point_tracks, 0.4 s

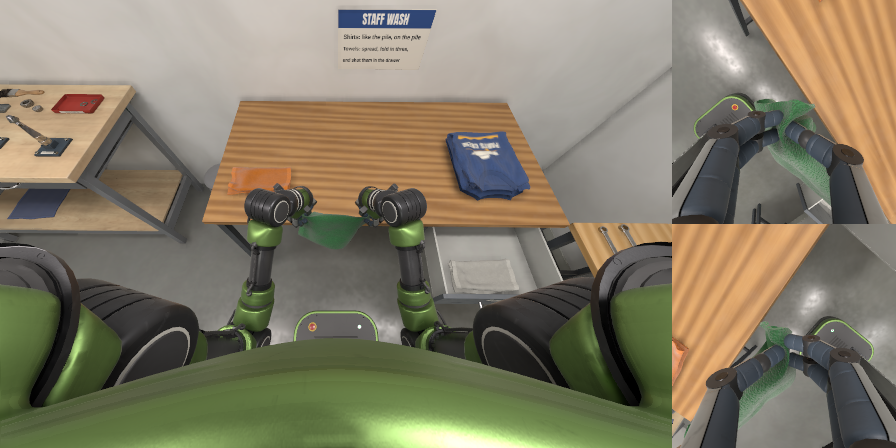R 100 -26 721, 0 27 96, 67 72 -21, 0, tips 0 -8 142, 12 9 145, -12 9 145. L -101 -27 721, 0 27 96, 67 -72 20, 1, tips 0 9 142, 12 -9 144, -12 -10 145. Base. Head 0 63. Camera 1663, 0 -45 -89
0: (372.0, 201.3, 0.605)
1: (364.0, 212.8, 0.723)
2: (368.3, 217.2, 0.719)
3: (0.000, -0.008, 0.142)
4: (0.012, 0.009, 0.145)
5: (-0.012, 0.009, 0.145)
10: (297.5, 201.1, 0.606)
11: (305.9, 212.3, 0.724)
12: (301.2, 217.0, 0.719)
13: (0.000, 0.009, 0.142)
14: (0.012, -0.009, 0.144)
15: (-0.012, -0.010, 0.145)
base: (0.000, 0.000, 0.000)
head: (-0.002, 1.099)

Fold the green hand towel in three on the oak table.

0: (368.6, 209.2, 0.666)
1: (361.8, 220.0, 0.782)
2: (365.7, 224.2, 0.778)
3: (0.000, 0.009, 0.133)
4: (0.012, -0.005, 0.138)
5: (-0.012, -0.007, 0.138)
10: (301.0, 209.0, 0.667)
11: (307.9, 219.7, 0.783)
12: (304.0, 223.9, 0.779)
13: (0.000, -0.009, 0.133)
14: (0.012, 0.005, 0.138)
15: (-0.012, 0.004, 0.139)
